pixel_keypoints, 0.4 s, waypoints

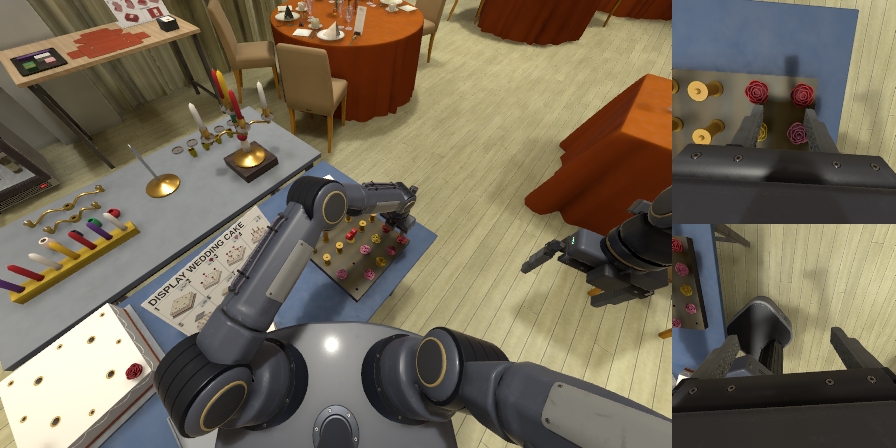R 430 112 465, 0 56 83, 84 45 -31, 110. L 217 16 887, 17 40 90, 71 58 -39, 49. Base. Head -1 56. Camera 830, 0 -56 -83

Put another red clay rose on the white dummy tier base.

R784543500 L570490513575518512560502512 B500500500
